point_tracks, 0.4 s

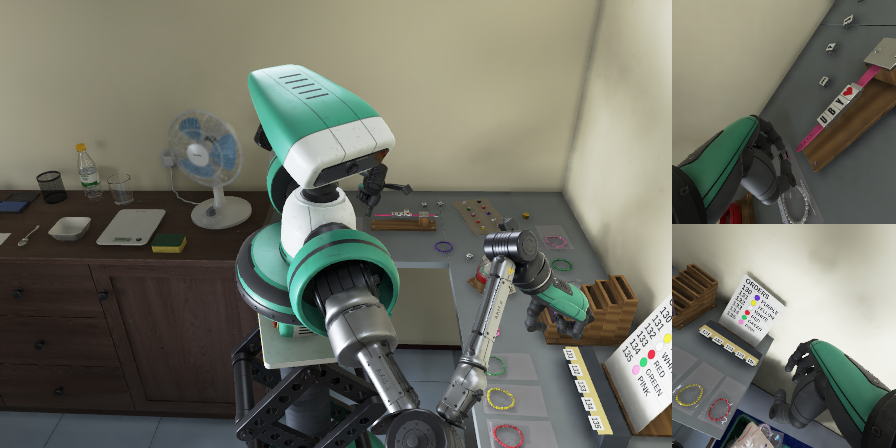R 385 192 999, 4 84 54, 100 1 -8, 17, tips 17 24 106, 17 69 108, 6 43 74, -10 40 66, -21 39 60. L 106 -37 1881, -24 80 55, -15 53 -84, 5, tips 18 -32 107, 18 -60 108, 7 -44 64, -10 -42 58, -22 -41 52. Base. Camera 1022, -3 -85 -53
0: (566.4, 278.1, 0.935)
1: (543.2, 332.0, 1.001)
2: (564.9, 332.4, 0.998)
3: (0.017, 0.024, 0.106)
4: (0.017, 0.069, 0.108)
5: (0.006, 0.043, 0.074)
6: (-0.010, 0.040, 0.066)
7: (-0.021, 0.039, 0.060)
10: (377.2, 181.2, 1.815)
11: (366.8, 213.7, 1.870)
12: (367.6, 209.8, 1.891)
13: (0.018, -0.032, 0.107)
14: (0.018, -0.060, 0.108)
15: (0.007, -0.044, 0.064)
16: (-0.010, -0.042, 0.058)
17: (-0.022, -0.041, 0.052)
base: (0.000, 0.000, 0.000)

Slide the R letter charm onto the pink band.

0: (566.7, 278.3, 0.935)
1: (543.5, 332.1, 1.001)
2: (565.2, 332.5, 0.998)
5: (0.006, 0.044, 0.074)
7: (-0.021, 0.039, 0.059)
10: (376.7, 184.1, 1.821)
11: (366.5, 216.0, 1.878)
12: (367.1, 212.9, 1.895)
13: (0.018, -0.034, 0.105)
14: (0.019, -0.056, 0.106)
16: (-0.011, -0.042, 0.058)
17: (-0.021, -0.040, 0.053)
